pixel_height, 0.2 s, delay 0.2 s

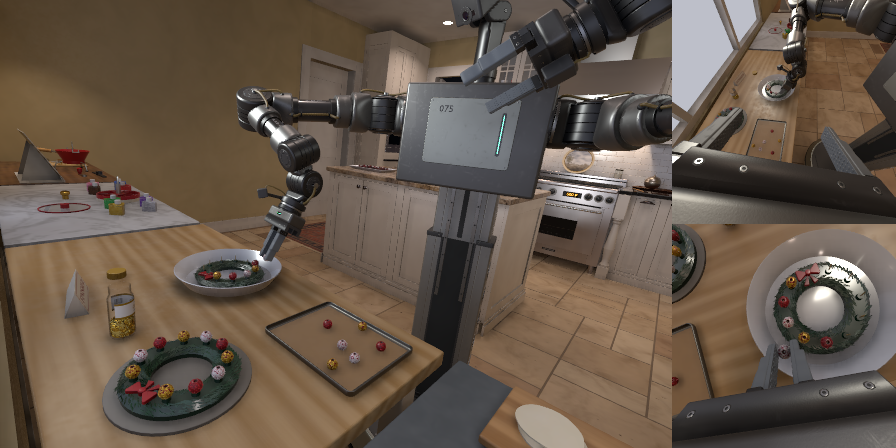R -149 305 812, -38 88 -29, -61 1 79, 18. L 228 -88 575, -69 56 47, 67 22 71, 110. Camera 389, 2 25 97, 100 -9 0

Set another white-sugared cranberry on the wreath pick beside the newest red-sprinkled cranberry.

R255245079500518500498 L483091477
